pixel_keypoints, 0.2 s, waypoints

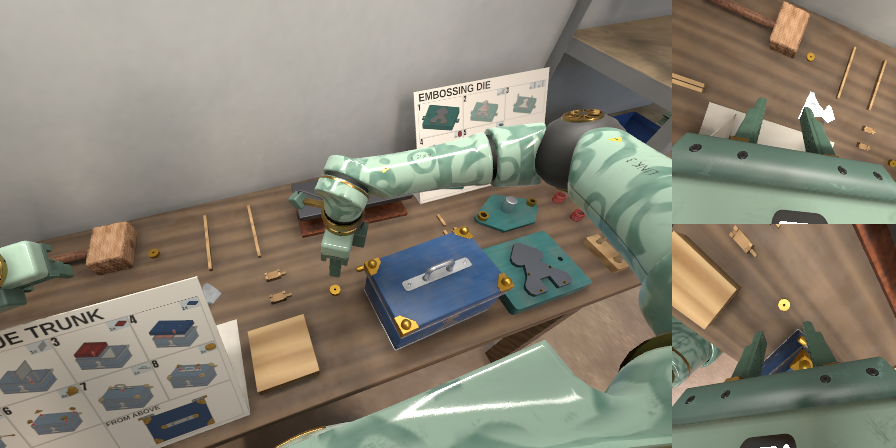R 4 70 629, -5 62 79, 21 -76 61, 48. L -446 83 484, -22 20 96, 90 -34 27, 44. Base. Camera 1502, 0 -62 -78

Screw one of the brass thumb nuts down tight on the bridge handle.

R501539626502603613499565602 L145575499233567500185592500 B500501500
